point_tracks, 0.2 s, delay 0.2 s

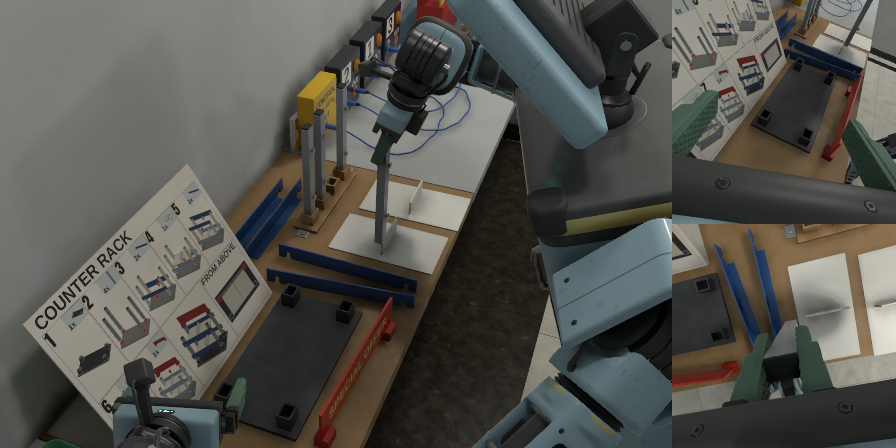R 80 -126 1312, -28 67 69, 39 -58 72, 22. L -178 201 911, 7 -25 97, 100 5 -6, 110. Base. Camera 986, -1 -78 -62
0: (403.3, 99.6, 1.230)
1: (376.0, 158.5, 1.297)
2: (384.0, 146.6, 1.327)
10: (162.0, 437.1, 0.795)
11: (242.9, 388.8, 0.907)
12: (139.3, 382.3, 0.915)
base: (0.000, 0.000, 0.000)

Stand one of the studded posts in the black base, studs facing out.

0: (386.6, 128.0, 1.159)
1: (361.1, 185.4, 1.234)
2: (365.3, 179.1, 1.248)
10: (162.1, 437.2, 0.795)
11: (242.9, 388.8, 0.907)
12: (139.3, 382.3, 0.914)
